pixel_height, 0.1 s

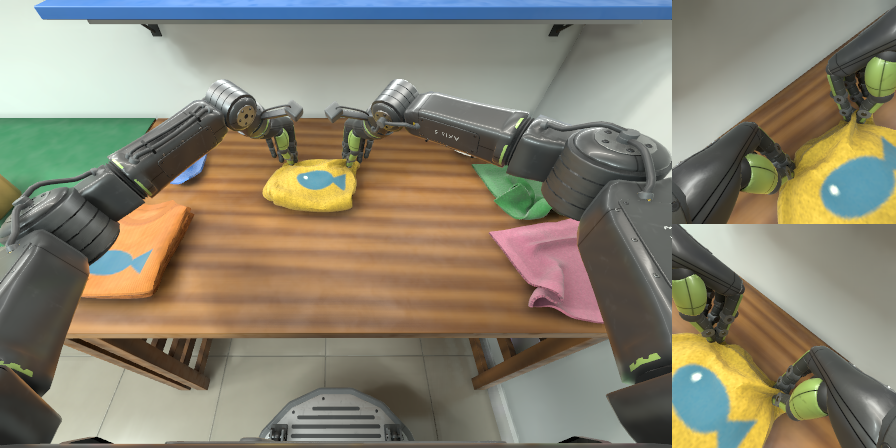R 31 447 551, -17 99 -3, -22 0 98, 0, tips 16 38 125, 22 52 126, 8 51 126, -13 47 121, -28 49 109. L -106 445 551, 18 98 -3, -20 1 -98, 0, tips 15 -42 124, 21 -50 125, 6 -50 126, -13 -47 121, -28 -49 109. Base. Head 0 52. Camera 488, 0 78 62, 100 0 0

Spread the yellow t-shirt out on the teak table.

R348159040t505542475i496474487m496487493r500500500l500500500 L291159042t506460475i498523488m499513493r500500500l500499500 B500500500 E501500
